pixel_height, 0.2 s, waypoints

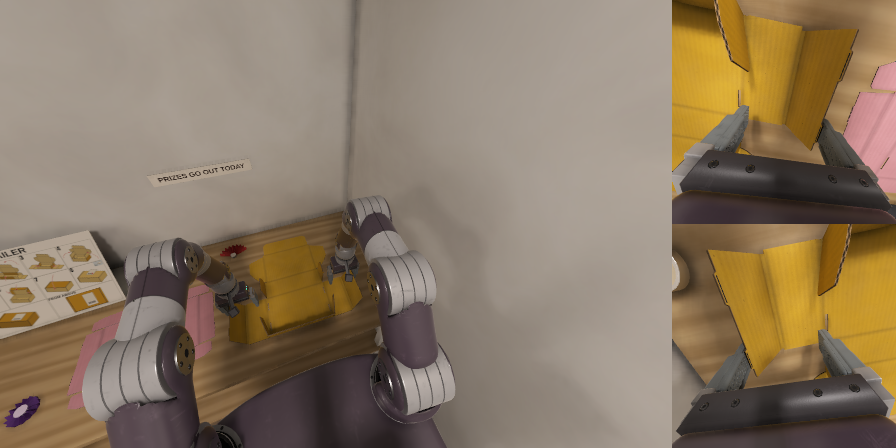R 25 797 491, -4 100 -1, -95 -4 -32, 92. L -344 798 366, 4 100 2, -95 4 -32, 94. Base. Camera 863, 0 71 71, 100 0 0

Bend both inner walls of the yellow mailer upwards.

R341276062502500495469 L241306061498500505462 B500500500
